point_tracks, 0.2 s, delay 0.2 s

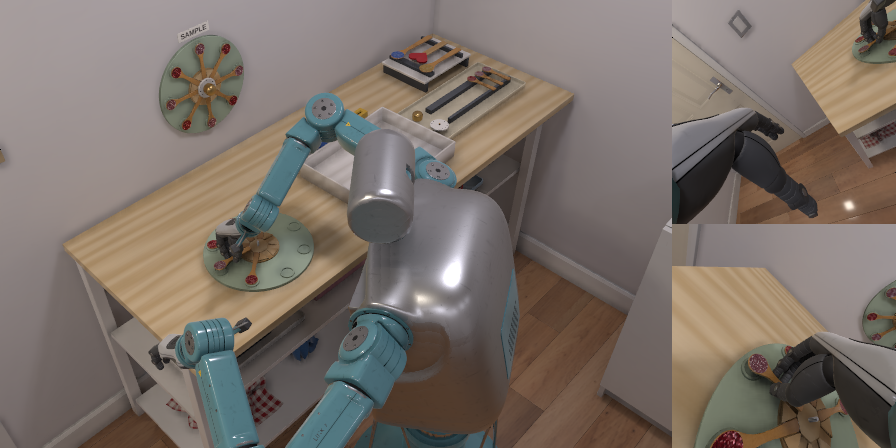R -259 80 1802, 0 74 67, -74 -45 50, 6, tips 15 36 124, 24 58 125, 7 56 126. L -287 288 1378, 2 73 69, 84 36 -41, 96, tips 15 12 123, 21 -106 124, 4 -106 125. Base. Camera 2120, -2 -73 -68
0: (227.0, 219.5, 1.721)
1: (235.5, 257.4, 1.795)
2: (228.6, 252.5, 1.808)
3: (0.015, 0.036, 0.124)
4: (0.024, 0.058, 0.125)
5: (0.007, 0.056, 0.126)
10: (174.6, 334.1, 1.296)
11: (208.8, 386.4, 1.355)
12: (163.1, 359.8, 1.402)
13: (0.015, 0.012, 0.123)
14: (0.021, -0.106, 0.124)
15: (0.004, -0.106, 0.125)
base: (0.000, 0.000, 0.000)

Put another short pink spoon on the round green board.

0: (229.5, 220.0, 1.727)
1: (235.0, 258.2, 1.800)
2: (229.8, 254.3, 1.810)
3: (0.015, 0.049, 0.120)
4: (0.023, 0.055, 0.123)
5: (0.006, 0.048, 0.122)
